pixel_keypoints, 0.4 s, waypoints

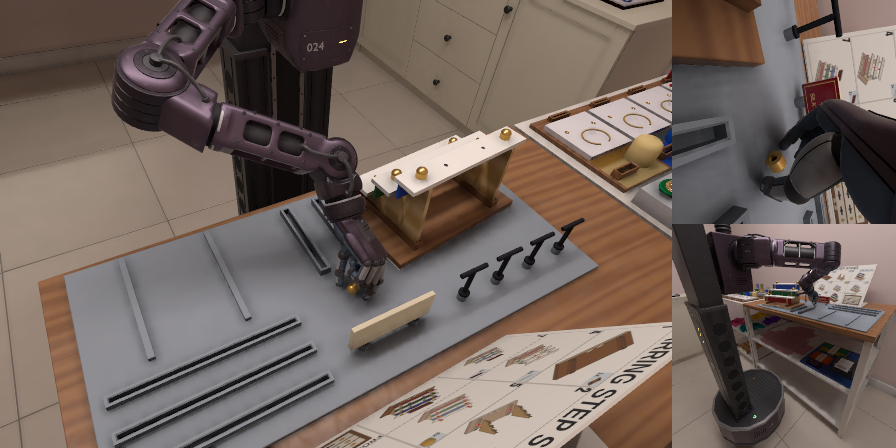R 28 100 713, -30 88 35, 86 42 -30, 20, tips 13 17 105, 13 62 106, 5 37 62, -9 34 55, -18 34 49. Base. Camera 1399, 8 -69 -72

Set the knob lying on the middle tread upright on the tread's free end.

R525511424505579494528599491t500499500i500500500m500500500r500500500l500499501 B500500500
